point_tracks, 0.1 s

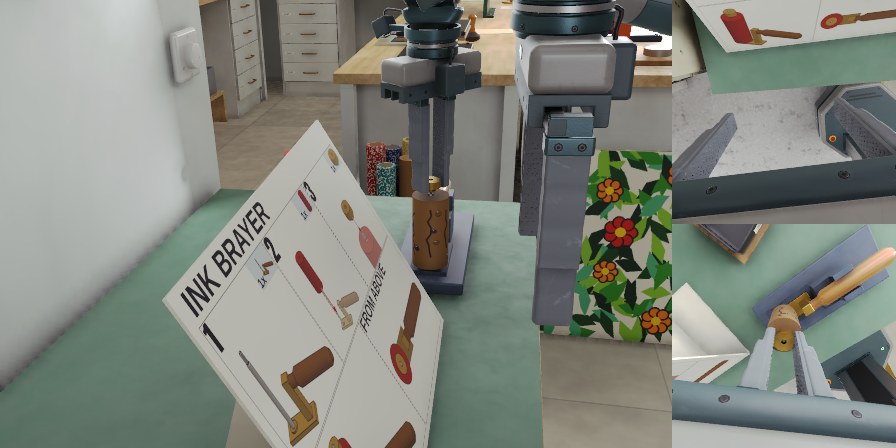R 127 -60 941, 4 91 40, 84 -25 49, 24. L 153 25 518, 5 91 40, 17 -40 90, 128. Base. Camera 481, -4 -91 -40
0: (430.7, 90.0, 0.893)
1: (416.9, 182.1, 0.931)
2: (442.1, 174.8, 0.952)
10: (554.4, 97.6, 0.470)
11: (533.2, 217.6, 0.584)
12: (552.3, 308.8, 0.451)
base: (0.000, 0.000, 0.000)

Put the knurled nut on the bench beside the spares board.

0: (430.7, 87.1, 0.891)
1: (426.3, 178.0, 0.932)
2: (433.1, 173.5, 0.947)
10: (554.8, 97.6, 0.470)
11: (533.4, 217.7, 0.584)
12: (552.5, 308.8, 0.451)
